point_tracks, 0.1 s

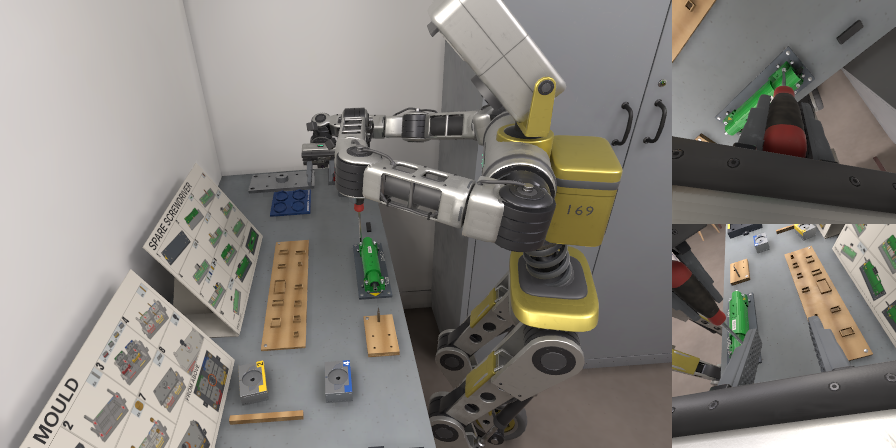R -45 -125 1291, -1 86 -50, -100 3 8, 50. L 60 -75 1213, 7 85 52, 80 -36 48, 29. Base. Camera 758, -7 -85 -52
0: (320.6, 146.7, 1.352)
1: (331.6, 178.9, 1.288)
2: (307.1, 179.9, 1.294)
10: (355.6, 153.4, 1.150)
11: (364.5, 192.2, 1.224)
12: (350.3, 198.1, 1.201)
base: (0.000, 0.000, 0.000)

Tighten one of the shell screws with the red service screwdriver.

0: (320.6, 146.7, 1.352)
1: (331.6, 178.9, 1.289)
2: (307.1, 179.9, 1.294)
10: (355.5, 153.4, 1.150)
11: (360.5, 191.7, 1.228)
12: (354.2, 198.7, 1.196)
